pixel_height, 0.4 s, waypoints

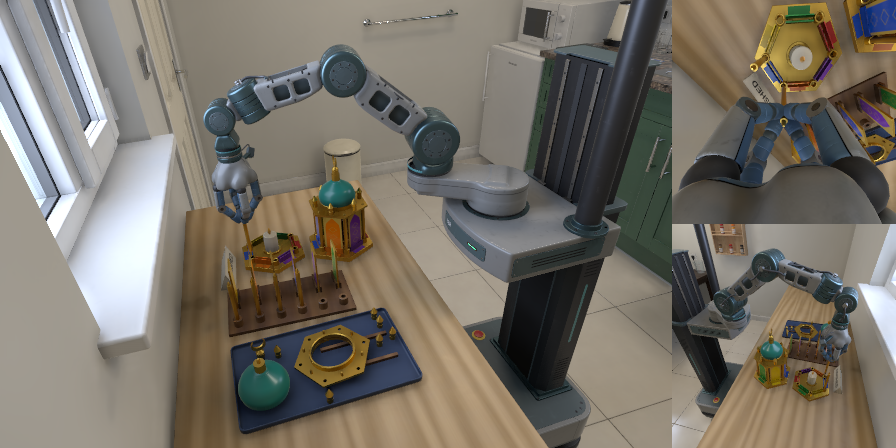R -278 565 956, 1 100 0, 47 -1 -88, 3, tips 0 -11 157, 11 0 157, 0 11 157, -12 0 157. Base. Camera 730, -4 54 84, 100 7 0

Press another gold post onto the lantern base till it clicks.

R242218155500500501497t500518489i472500481m500472481r527500482 B500500500
